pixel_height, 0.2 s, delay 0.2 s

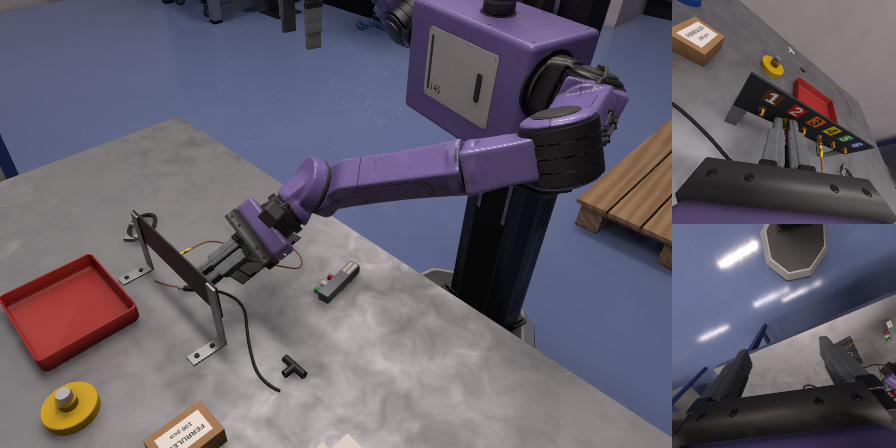R -70 341 1000, 0 100 0, 49 0 -87, 94. L -193 543 554, -78 45 -43, -61 -45 65, 8. Base. Camera 623, 0 63 78, 100 1 0

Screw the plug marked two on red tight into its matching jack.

R299032282 L207273080479500481492 B500500500
